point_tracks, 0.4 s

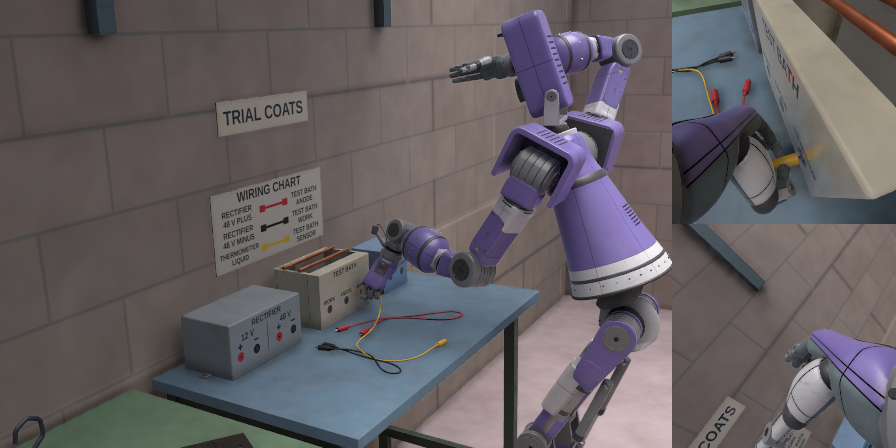R 352 -441 2230, -98 22 -2, -6 -17 98, 96, tips 15 -12 123, 21 106 124, 4 106 125, -13 107 122. L 99 216 2301, -13 73 67, 51 -53 67, 2, tips 17 -35 105, 18 -57 107, 6 -46 62, -10 -43 55. Base. Camera 784, -5 -97 -23
0: (497.3, 61.2, 2.232)
1: (461.4, 69.6, 2.173)
2: (452.7, 70.6, 2.287)
3: (0.015, -0.012, 0.123)
4: (0.021, 0.106, 0.124)
5: (0.004, 0.106, 0.125)
6: (-0.013, 0.107, 0.122)
10: (374.7, 267.7, 2.220)
11: (370.0, 293.4, 2.308)
12: (366.5, 297.7, 2.293)
13: (0.017, -0.035, 0.105)
14: (0.018, -0.057, 0.107)
15: (0.006, -0.046, 0.062)
16: (-0.010, -0.043, 0.055)
base: (0.000, 0.000, 0.000)

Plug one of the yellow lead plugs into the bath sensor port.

0: (497.1, 61.3, 2.233)
1: (461.2, 69.7, 2.173)
2: (452.5, 70.7, 2.287)
10: (373.4, 266.5, 2.226)
11: (367.4, 292.1, 2.314)
12: (364.3, 296.2, 2.300)
13: (0.021, -0.053, 0.095)
14: (0.022, -0.041, 0.096)
15: (0.006, -0.045, 0.062)
16: (-0.010, -0.042, 0.056)
